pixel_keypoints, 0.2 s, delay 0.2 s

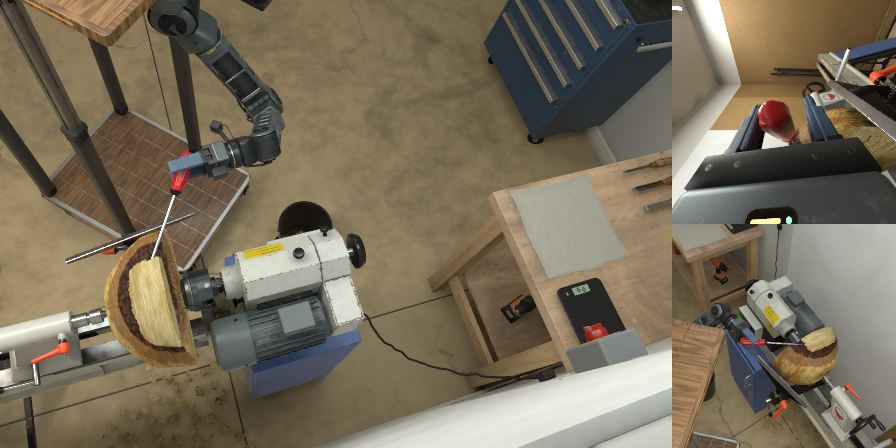R -374 -122 1234, -89 33 -31, -24 25 94, 56. Camera 2394, 15 -40 -91

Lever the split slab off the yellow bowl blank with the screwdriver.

R388398500339418520339423480
